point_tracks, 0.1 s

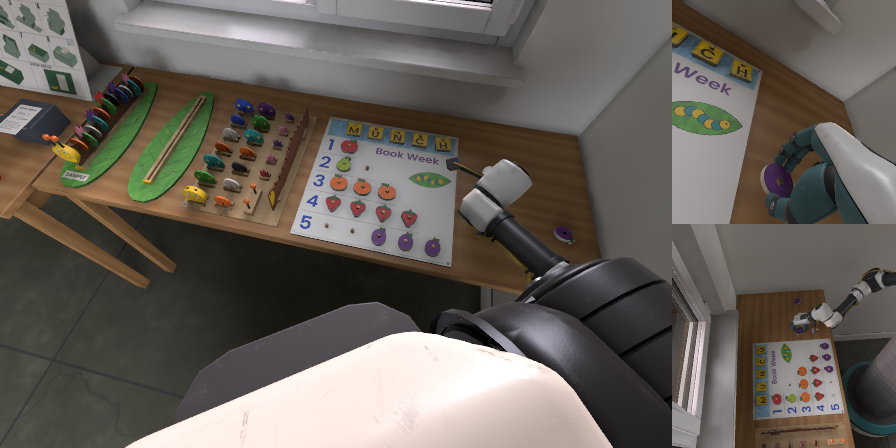R 362 -67 809, 0 49 87, 53 -74 41, 32, tips 15 22 124, 24 69 125, 7 68 125, -10 41 57, -22 41 52. Base. Camera 1497, 0 -49 -87
0: (495.6, 167.5, 0.704)
1: (471.3, 204.4, 0.798)
2: (478.3, 190.3, 0.819)
3: (0.015, 0.022, 0.124)
4: (0.024, 0.069, 0.125)
5: (0.007, 0.068, 0.125)
6: (-0.010, 0.041, 0.057)
7: (-0.022, 0.041, 0.052)
base: (0.000, 0.000, 0.000)

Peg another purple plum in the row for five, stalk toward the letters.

0: (479.0, 170.3, 0.700)
1: (459.8, 205.7, 0.796)
2: (460.8, 194.1, 0.813)
3: (0.016, 0.037, 0.120)
4: (0.023, 0.062, 0.124)
5: (0.006, 0.061, 0.123)
6: (-0.010, 0.042, 0.056)
7: (-0.021, 0.041, 0.051)
